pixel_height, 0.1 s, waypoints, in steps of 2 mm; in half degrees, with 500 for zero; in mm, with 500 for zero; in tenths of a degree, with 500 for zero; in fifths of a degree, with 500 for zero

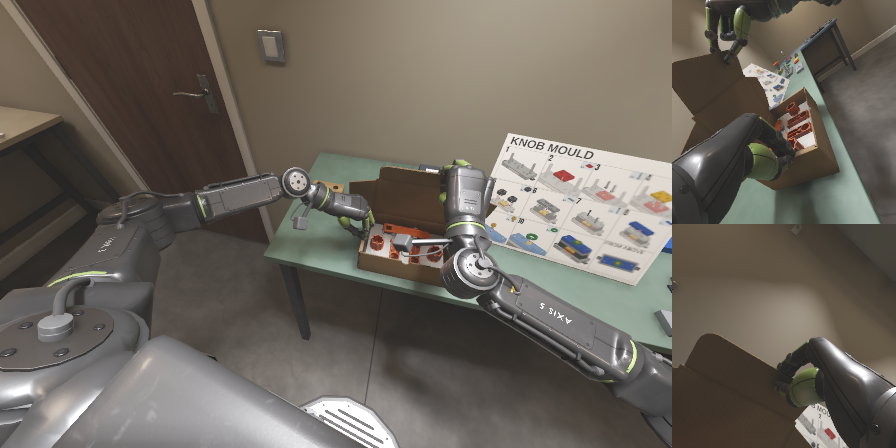R 228 325 418, 15 44 89, 12 -90 42, 0, tips 15 39 124, 25 55 127, 7 53 126, -10 42 56, -22 42 51. L 69 510 422, 34 94 -1, -94 34 5, 0, tips 15 -42 123, 24 -49 125, 6 -48 124, -10 -43 56, -22 -41 51. Base. Head 24 48. Camera 1422, 0 75 67, 100 0 0

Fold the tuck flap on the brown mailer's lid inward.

R444181544510500497499t501513496i498490496m499493497r500500500l500500500 L361233456500500500500t501488496i499505498m499505499r500500500l500500500 B500500500 E496500
